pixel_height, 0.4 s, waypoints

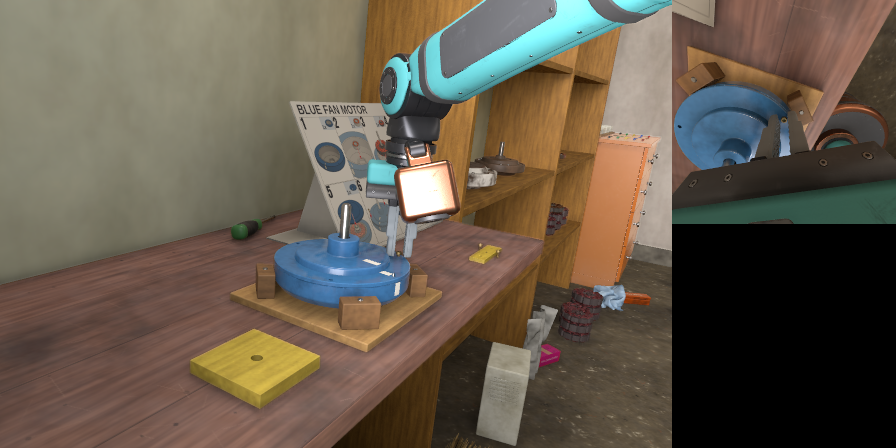R 108 221 724, 0 100 0, 100 0 -5, 13. Camera 297, 2 26 97, 100 -7 0

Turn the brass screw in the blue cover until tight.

R398246076500489499500
